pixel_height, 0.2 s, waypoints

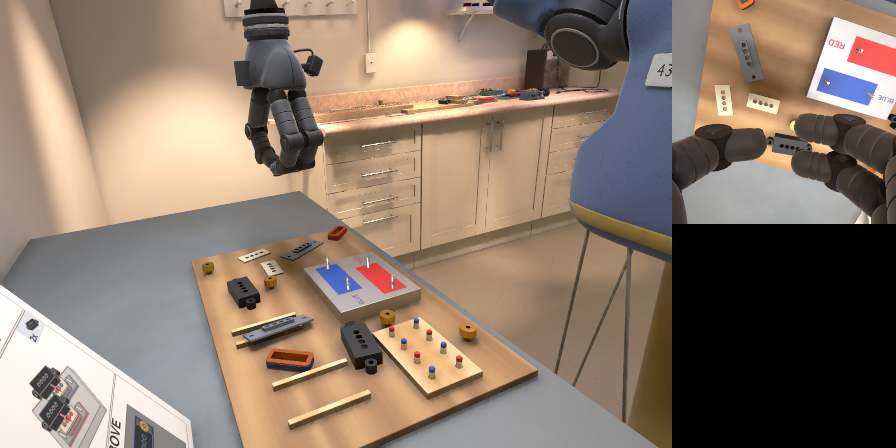R -89 142 606, 0 100 0, 60 0 -80, 19, tips 0 -24 159, 15 17 160, -15 17 160. Camera 319, -2 36 93, 100 6 0

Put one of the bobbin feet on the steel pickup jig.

R284173167500495500495t500505500i500501500m500501500
